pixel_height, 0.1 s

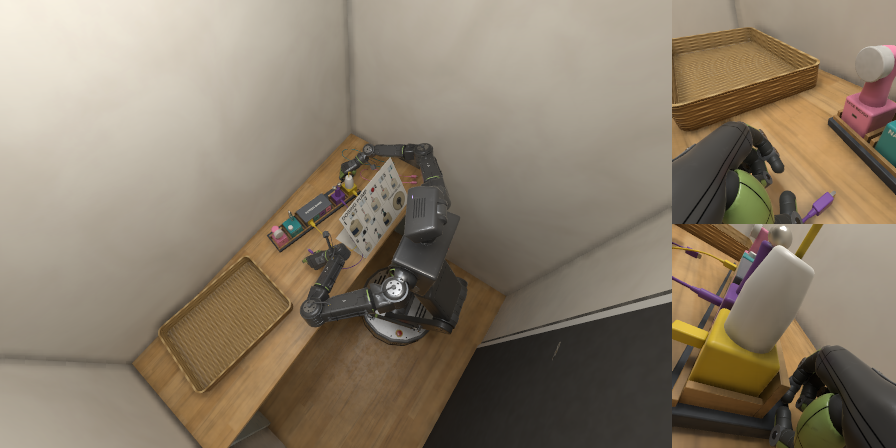R -44 1429 997, -27 94 -21, -89 -32 -32, 0, tips 17 37 106, 19 57 108, 7 43 75, -10 40 66, -21 39 59. L -218 1386 531, -32 83 47, 85 3 53, 10, tips 17 -29 107, 18 -65 108, 7 -43 74, -10 -40 66, -21 -39 59. Base. Camera 1449, -6 89 45, 100 7 0

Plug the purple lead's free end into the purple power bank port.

Rt500500500i500500500m500500500r500500500l500500500 L311254054501499500499t500499500i500500500m500500500r500500499l500500500 B500500500
